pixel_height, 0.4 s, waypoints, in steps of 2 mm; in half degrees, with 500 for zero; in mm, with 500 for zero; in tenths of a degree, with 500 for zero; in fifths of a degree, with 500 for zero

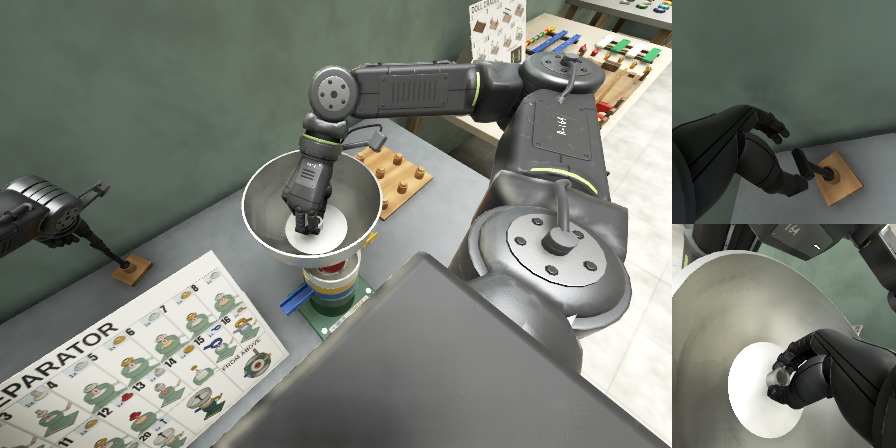R -35 385 272, 0 100 1, -42 1 -91, 16, tips 13 25 105, 21 53 105, 5 54 105, -9 36 47, -18 35 43. L -529 495 301, 0 100 0, 94 0 -34, 52, tips 13 -8 105, 20 -72 105, 5 -72 106, -8 -34 55, -18 -33 50. Base. Head -42 55. Camera 1409, 0 82 57, 100 0 0

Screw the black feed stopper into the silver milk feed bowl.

R327242505498484500485t501518493i498490496m500491496r500500500l500500500 L087239457500500500501t500500500i500500500r500500500l500500500 B500500500
